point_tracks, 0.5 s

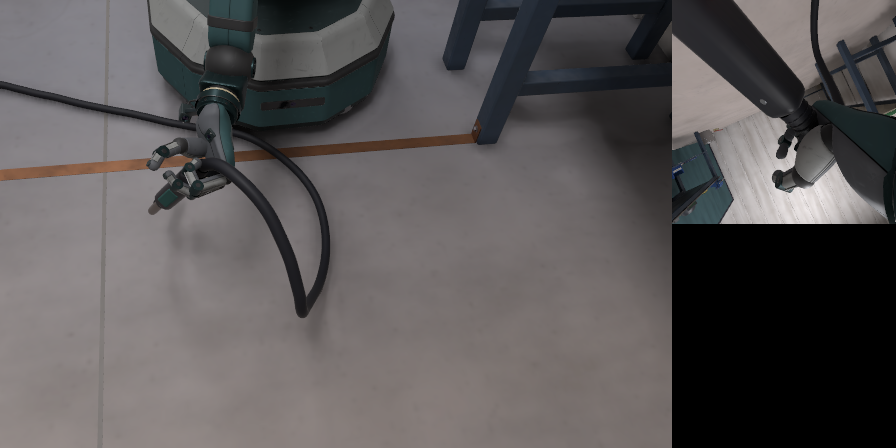R -225 -48 855, -61 48 -63, 62 79 0, 6, tips 1 15 121, 19 33 103, 6 40 64. Base. Camera 1102, 10 -57 -81
0: (230.8, 150.2, 0.930)
1: (160.5, 179.2, 0.855)
2: (172.7, 194.7, 0.855)
3: (0.001, 0.015, 0.121)
4: (0.019, 0.033, 0.103)
5: (0.006, 0.040, 0.064)
base: (0.000, 0.000, 0.000)

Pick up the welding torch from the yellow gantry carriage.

0: (231.9, 148.2, 0.927)
1: (161.4, 178.5, 0.853)
2: (173.6, 193.8, 0.854)
4: (0.018, 0.033, 0.103)
5: (0.006, 0.040, 0.063)
